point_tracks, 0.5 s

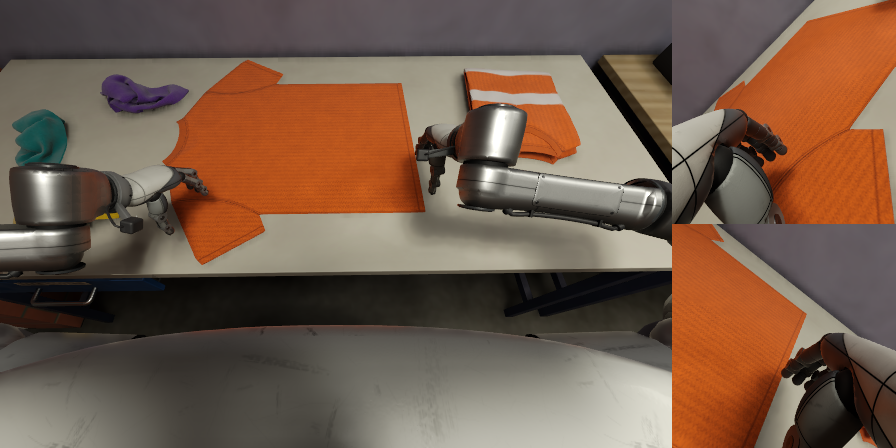R 202 -123 628, 0 47 88, -1 -88 47, 93, tips 10 -2 134, 25 107 136, 6 108 135, -11 107 131. L -320 -31 598, 0 46 89, -35 83 -43, 92, tips 10 1 134, 25 -105 136, 6 -108 135, -11 -107 131. Base. Head 0 62. Camera 1430, 0 -47 -88
0: (443.7, 126.5, 0.522)
1: (429.5, 188.9, 0.601)
2: (421.4, 149.0, 0.654)
3: (0.010, -0.002, 0.134)
4: (0.025, 0.107, 0.136)
5: (0.006, 0.108, 0.135)
6: (-0.011, 0.107, 0.131)
10: (152.6, 173.7, 0.491)
11: (169.0, 230.6, 0.573)
12: (199.4, 188.2, 0.622)
13: (0.010, 0.001, 0.134)
14: (0.025, -0.105, 0.136)
15: (0.006, -0.108, 0.135)
16: (-0.011, -0.107, 0.131)
base: (0.000, 0.000, 0.000)
head: (-0.002, 1.083)

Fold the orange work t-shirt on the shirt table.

0: (438.2, 137.2, 0.543)
1: (424.6, 193.1, 0.626)
2: (418.1, 159.3, 0.672)
3: (0.011, 0.006, 0.134)
4: (0.025, 0.098, 0.135)
5: (0.006, 0.098, 0.135)
6: (-0.011, 0.097, 0.131)
10: (163.3, 188.4, 0.501)
11: (180.1, 239.4, 0.586)
12: (205.7, 202.4, 0.628)
13: (0.011, -0.005, 0.134)
14: (0.025, -0.098, 0.136)
15: (0.006, -0.098, 0.135)
16: (-0.011, -0.096, 0.131)
